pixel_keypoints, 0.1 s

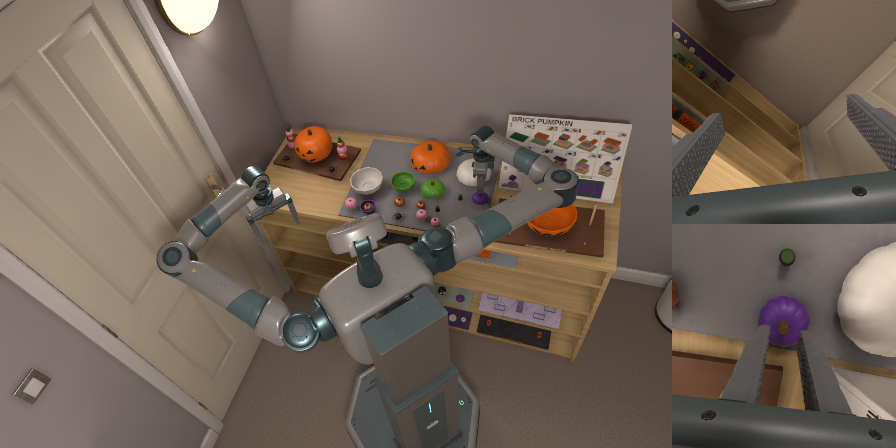R 574 -147 1926, 20 61 77, 30 -78 55, 30. L -201 21 1723, 20 62 76, -86 49 -17, 128. Base. Camera 1581, -20 -61 -76

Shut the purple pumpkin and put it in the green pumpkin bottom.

R644417510 L432475500424523500461492500 B500500500
